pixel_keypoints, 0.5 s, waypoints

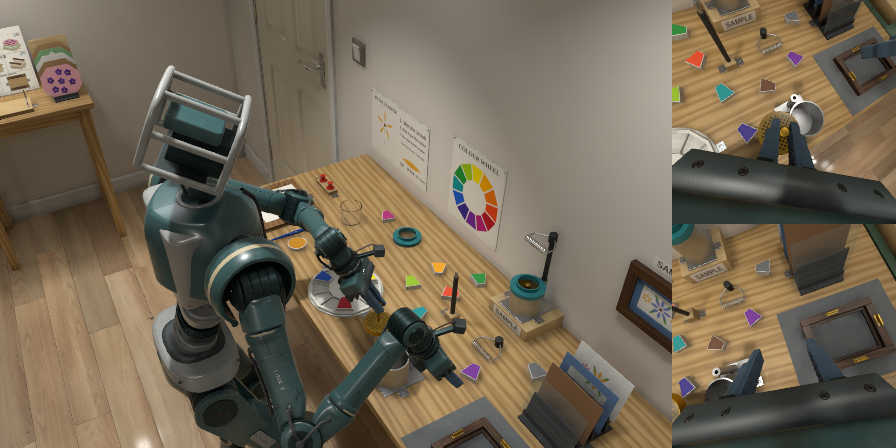R 247 320 1382, 52 56 65, 36 55 -76, 60. L 105 197 1532, 56 73 38, -25 59 -77, 13. Base. Camera 1265, -4 -80 -60

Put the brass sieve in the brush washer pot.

R588681500 L515568500541623503542615497 B501437503
